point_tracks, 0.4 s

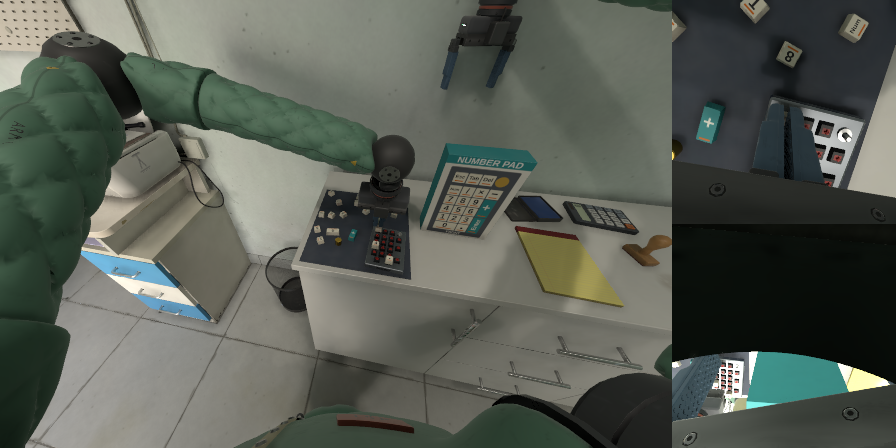R 328 -349 553, 0 71 70, 99 -8 8, 110. L 114 -7 599, 5 56 83, 97 16 -16, 3. Camera 465, 0 -71 -70
0: (491.3, 15.3, 0.469)
1: (442.4, 82.3, 0.548)
2: (492.4, 80.8, 0.558)
10: (383.6, 190.0, 0.500)
11: (382.0, 221.1, 0.598)
12: (373.4, 219.7, 0.601)

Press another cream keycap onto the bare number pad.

0: (492.0, 14.1, 0.467)
1: (442.8, 81.5, 0.546)
2: (492.9, 80.1, 0.556)
10: (385.8, 173.9, 0.521)
11: (386.6, 206.5, 0.619)
12: (371.6, 205.0, 0.624)
